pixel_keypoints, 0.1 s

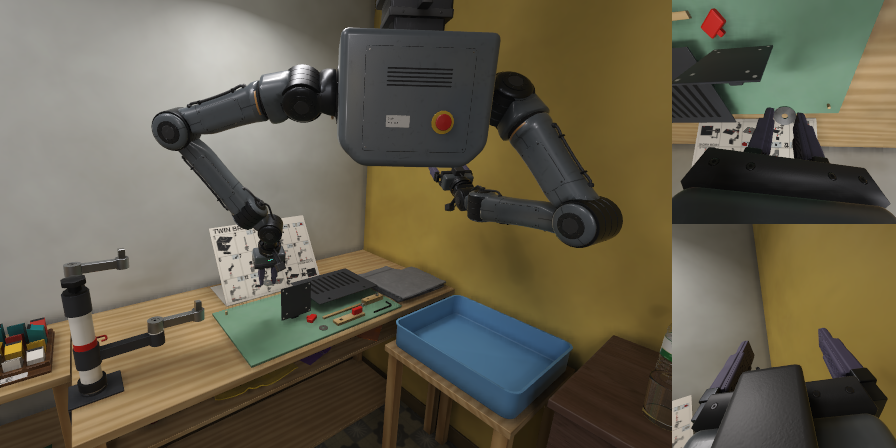R 389 -205 1209, -9 -62 78, 100 -6 8, 94. L -227 183 1127, -16 81 57, -93 7 -37, 29. Base. Camera 1394, 2 -97 -26

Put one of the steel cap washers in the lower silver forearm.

R621439500592414500623411500 L415543482410587484421585479 B500500500
